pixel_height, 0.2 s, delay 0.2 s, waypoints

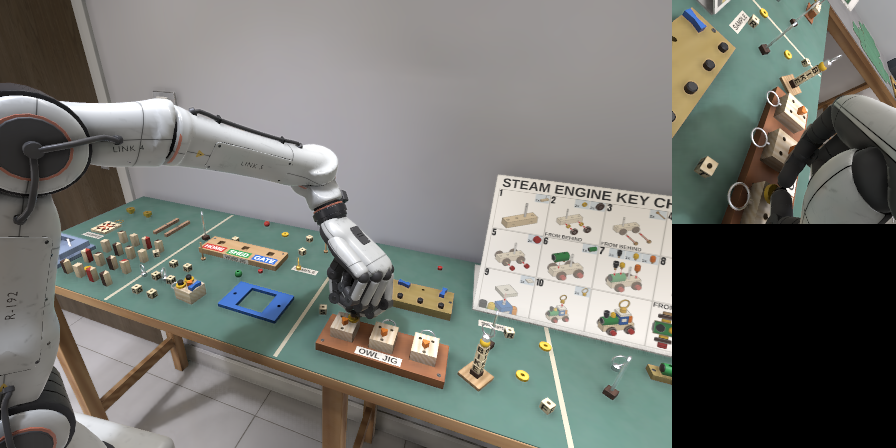R 44 473 538, -16 97 -20, 86 4 -51, 0, tips 25 51 156, 26 78 158, 9 64 89, -14 61 79, -32 59 72. Camera 530, 1 45 89, 100 -2 0

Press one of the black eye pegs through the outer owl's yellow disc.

R353316051500500500500t504526485i506475483m500499501r499500500l501500500
